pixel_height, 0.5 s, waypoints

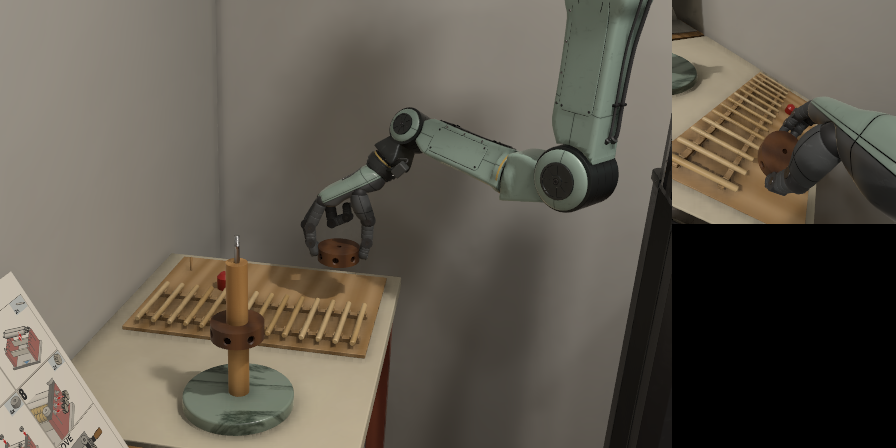R 26 593 1395, -2 99 -13, -98 1 18, 70, tips 19 11 149, 31 101 150, 8 99 150, -13 52 68. Camera 712, 1 36 93, 100 -3 0

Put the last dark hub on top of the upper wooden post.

R306216232499504499485t501524497i499487499m500488498r500499500
